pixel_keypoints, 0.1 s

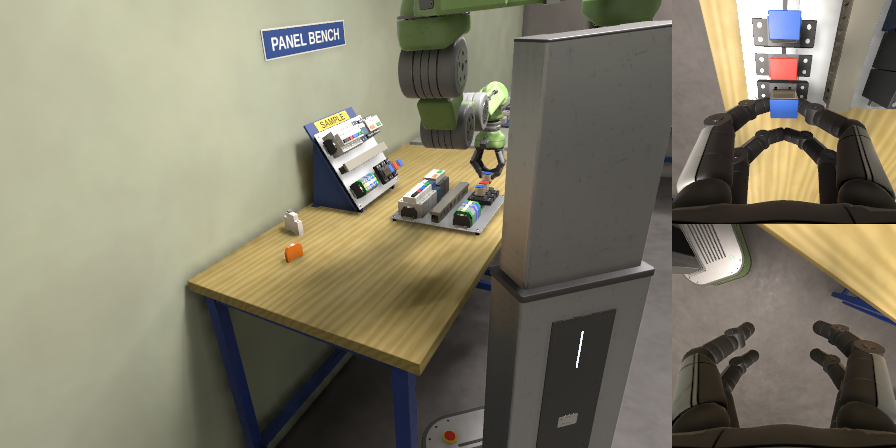R 746 -202 1389, 10 90 42, 5 -43 90, 64, tips 19 -40 146, 18 40 146, -18 40 146, -18 -40 146. L 514 -170 1467, 10 90 42, -83 -16 54, 20, tips 19 18 145, 18 -19 145, -18 -4 140, -18 5 140. Base. Camera 614, -10 -90 -42

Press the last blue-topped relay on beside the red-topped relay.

R736348500738411496724397503i500500500m500500500r500501500 L652371500646423497654424502t500458472i500555457m500538467r500461467 B500500500
